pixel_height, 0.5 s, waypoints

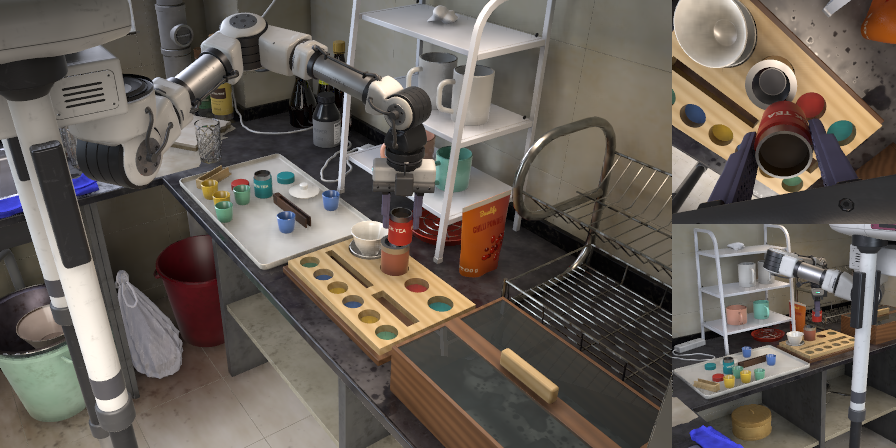R 117 625 1058, -1 100 0, 100 1 -6, 44. Base. Camera 784, 0 51 86, 100 1 0

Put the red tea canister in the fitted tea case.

R418260088500500499490 B499499500
